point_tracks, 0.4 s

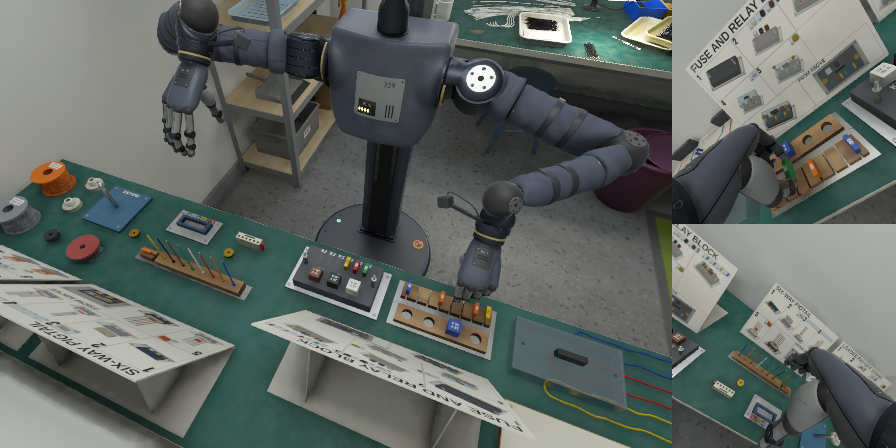R -279 -192 752, 2 62 79, -37 73 -57, 96, tips 15 -12 123, 21 106 124, 4 106 125, -13 107 122, -28 104 102. L 271 147 778, 2 62 78, 38 -73 57, 13, tips 15 -27 124, 16 -65 125, 6 -44 67, -10 -40 60, -21 -40 54. Base. Camera 796, -2 -62 -79
0: (183.8, 80.2, 0.658)
1: (218.8, 117.5, 0.785)
2: (187.1, 149.8, 0.719)
3: (0.015, -0.012, 0.123)
4: (0.021, 0.106, 0.124)
5: (0.004, 0.106, 0.125)
6: (-0.013, 0.107, 0.122)
7: (-0.028, 0.104, 0.102)
10: (474.0, 260.2, 0.684)
11: (459.3, 283.5, 0.787)
12: (456.7, 295.9, 0.769)
13: (0.015, -0.027, 0.124)
14: (0.016, -0.065, 0.125)
15: (0.006, -0.044, 0.067)
16: (-0.010, -0.040, 0.060)
17: (-0.021, -0.040, 0.054)
base: (0.000, 0.000, 0.000)

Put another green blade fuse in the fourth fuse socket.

0: (183.7, 80.4, 0.658)
1: (218.8, 117.5, 0.785)
2: (187.1, 149.9, 0.719)
10: (457.3, 239.9, 0.657)
11: (443.9, 269.0, 0.757)
12: (441.9, 276.6, 0.746)
13: (0.016, -0.043, 0.119)
14: (0.018, -0.050, 0.120)
15: (0.006, -0.044, 0.064)
16: (-0.010, -0.041, 0.058)
17: (-0.021, -0.040, 0.052)
